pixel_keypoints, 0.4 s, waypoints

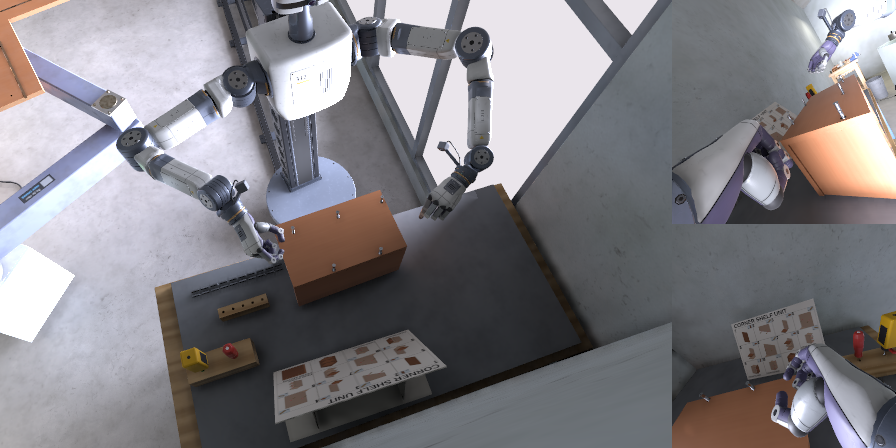R -134 60 1194, 82 25 52, 0 91 -42, 8, tips 17 30 107, 18 64 108, 7 43 74, -10 40 66, -21 39 59. L 254 -25 1330, -43 68 59, 53 -35 78, 0, tips 21 -44 80, 18 -48 125, 6 -44 74, -10 -40 66, -22 -38 59. Base. Camera 1412, 0 -43 -90

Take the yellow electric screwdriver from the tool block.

R406517500448523501448542499t500500500i500500500m500500500r500500500l500500500 L604428509583471509580475509t500500500i500500500m500500500r500500501l500500500 B529496500
